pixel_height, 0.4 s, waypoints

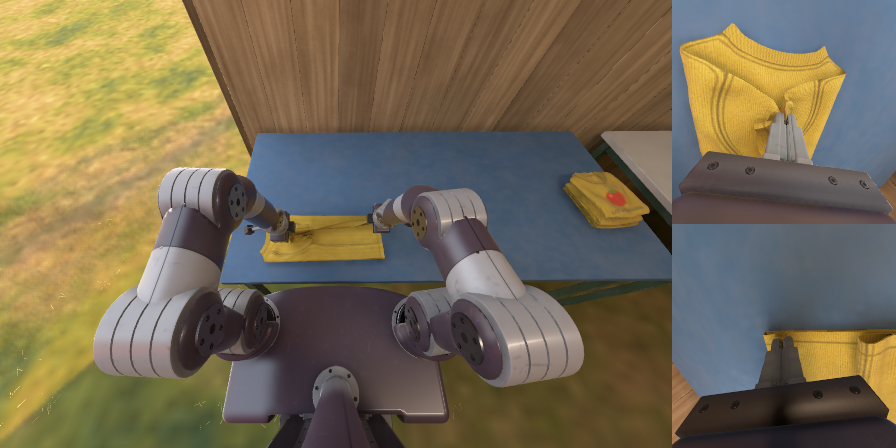R 150 727 428, 0 91 41, 0 41 -91, 4. L -177 715 378, 0 95 31, 0 -31 95, 4. Base. Head 0 60. Camera 751, 0 87 50, 100 0 0

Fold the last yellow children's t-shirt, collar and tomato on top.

R375222025496500500499 L285234045494500500496 B500500500
